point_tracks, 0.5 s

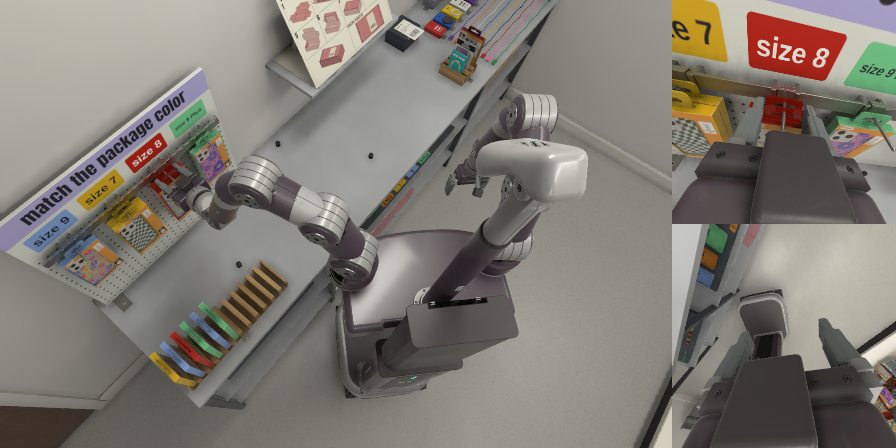R 420 -116 1405, -2 42 91, 99 -9 7, 94. L -464 -132 1185, -76 -48 44, 64 -70 33, 55. Base. Camera 1435, 2 -42 -91
0: (473.7, 168.5, 1.296)
1: (445.3, 189.4, 1.402)
2: (479.0, 186.5, 1.409)
10: (194.8, 195.1, 1.132)
11: (178.7, 166.9, 1.198)
12: (158.0, 184.7, 1.173)
base: (0.000, 0.000, 0.000)

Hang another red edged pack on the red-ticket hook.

0: (473.8, 168.6, 1.296)
1: (445.3, 189.5, 1.402)
2: (479.0, 186.5, 1.409)
10: (194.8, 195.3, 1.132)
11: (181.3, 164.9, 1.201)
12: (155.4, 187.2, 1.170)
